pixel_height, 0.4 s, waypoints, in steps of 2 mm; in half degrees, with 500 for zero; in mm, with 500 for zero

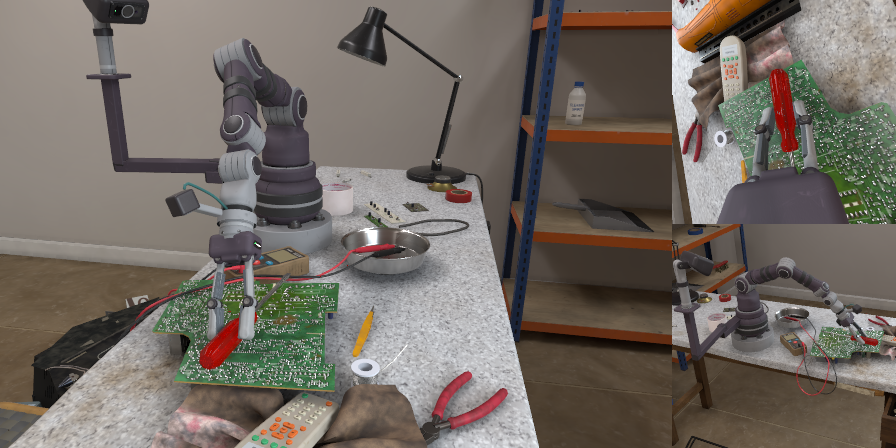R -115 289 500, 1 79 -61, -95 19 23, 24. Camera 1112, 0 32 95, 100 0 0

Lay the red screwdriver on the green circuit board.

R231327409500500500476
